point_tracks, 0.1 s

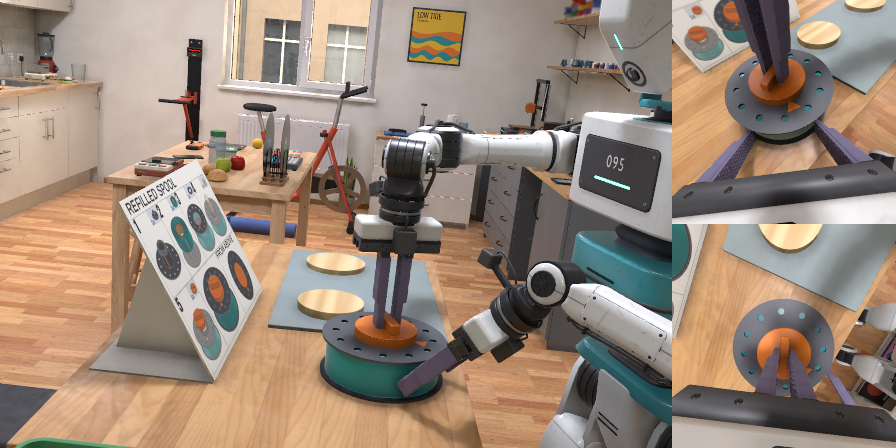R 81 152 1107, -10 96 25, 97 3 24, 17. L 143 230 1067, -58 58 57, 63 -13 77, 110. Camera 500, 9 -97 -24
0: (394.8, 246.3, 1.076)
1: (374.9, 318.1, 1.102)
2: (396.8, 318.2, 1.111)
10: (482.5, 334.1, 0.998)
11: (449.5, 360.5, 1.117)
12: (404.8, 385.6, 1.017)

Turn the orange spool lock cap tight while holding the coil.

0: (397.1, 247.1, 1.072)
1: (382.9, 319.7, 1.099)
2: (394.9, 319.7, 1.103)
10: (480.6, 333.0, 1.002)
11: (446.1, 358.6, 1.120)
12: (402.9, 383.5, 1.020)
